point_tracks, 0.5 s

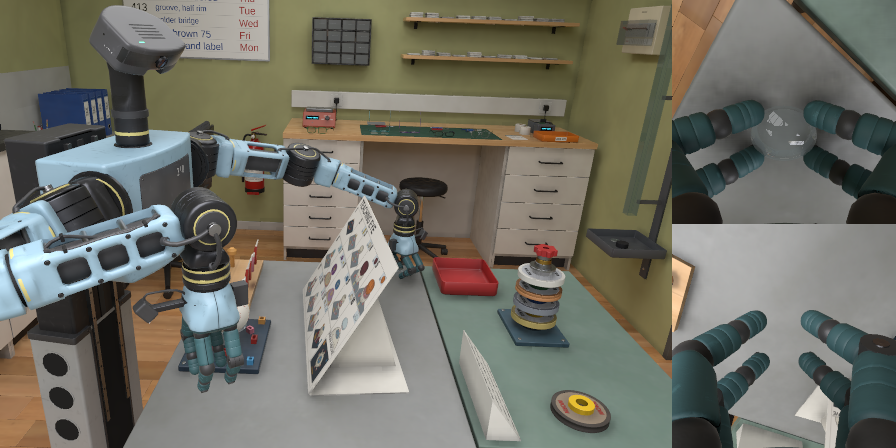R -170 200 713, -3 94 35, -50 -32 81, 24, tips 19 -20 132, 19 20 131, -19 20 131, -19 -20 131. L 184 151 1483, -3 94 35, 60 29 -74, 23, tips 19 19 109, 19 -20 109, -19 -22 109, -19 22 109. Base. Camera 638, 3 -94 -34
0: (206.7, 290.7, 0.672)
1: (216.3, 377.4, 0.696)
2: (206.5, 360.2, 0.731)
3: (0.019, -0.020, 0.132)
4: (0.019, 0.020, 0.131)
5: (-0.019, 0.020, 0.131)
6: (-0.019, -0.020, 0.131)
10: (402.5, 236.8, 1.442)
11: (404.6, 278.5, 1.467)
12: (394.1, 273.0, 1.499)
13: (0.019, 0.019, 0.109)
14: (0.019, -0.020, 0.109)
15: (-0.019, -0.022, 0.109)
16: (-0.019, 0.022, 0.109)
base: (0.000, 0.000, 0.000)

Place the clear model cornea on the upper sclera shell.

0: (206.8, 290.7, 0.672)
1: (216.4, 377.4, 0.696)
2: (206.7, 360.2, 0.731)
4: (0.019, 0.020, 0.132)
6: (-0.019, -0.021, 0.131)
10: (403.6, 224.3, 1.429)
11: (405.3, 266.4, 1.456)
12: (395.5, 261.5, 1.485)
13: (0.019, 0.018, 0.109)
14: (0.019, -0.018, 0.108)
15: (-0.019, -0.019, 0.108)
16: (-0.019, 0.018, 0.108)
